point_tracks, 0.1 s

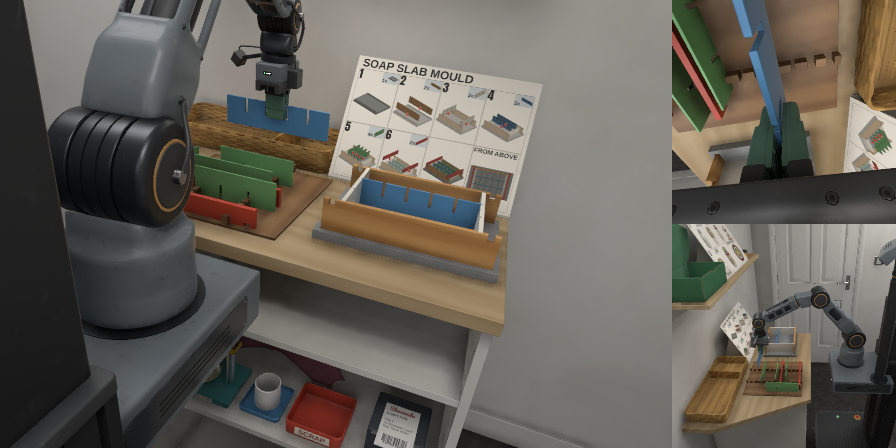R -124 -233 981, -9 88 47, 32 -43 85, 4. Base. Camera 415, 11 -88 -46
0: (277.7, 51.2, 0.924)
1: (273.4, 112.7, 0.971)
2: (278.2, 110.2, 0.991)
base: (0.000, 0.000, 0.000)

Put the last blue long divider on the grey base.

0: (299.1, 54.9, 0.889)
1: (295.0, 118.2, 0.939)
2: (298.8, 115.5, 0.956)
